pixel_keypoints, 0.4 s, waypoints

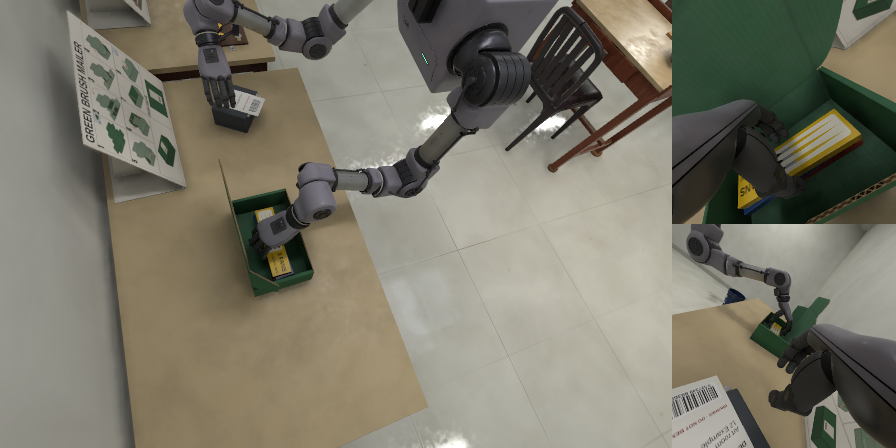R -310 -358 966, -4 67 74, 36 70 -61, 34, tips 15 22 124, 23 71 125, 5 72 125, -13 72 121, -33 72 109. L -176 37 924, -17 39 90, 93 -24 28, 61, tips 15 -9 124, 24 -85 126, 5 -85 126, -14 -84 122, -36 -85 110. Base. Camera 1718, 17 -39 -91

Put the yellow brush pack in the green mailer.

R383249500391308497394319503t500500500i500500500m500499500r500500500l501499500 L446473438461496447427509443t500500500i500501500m500500500r500500500l500501500 B500500500
